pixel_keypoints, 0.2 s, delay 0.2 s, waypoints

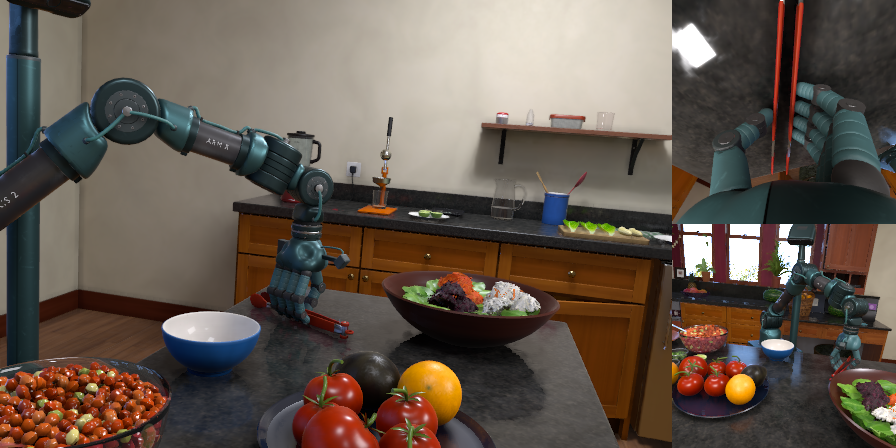R -71 170 1211, -9 99 15, -63 6 -77, 22, tips 0 -22 144, 35 20 146, 12 19 146, -12 18 146, -35 17 146. Camera 371, 8 -99 -14

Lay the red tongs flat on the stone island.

R468538499473622503454630496t500494499i500510500m500509500r500510500l500511500
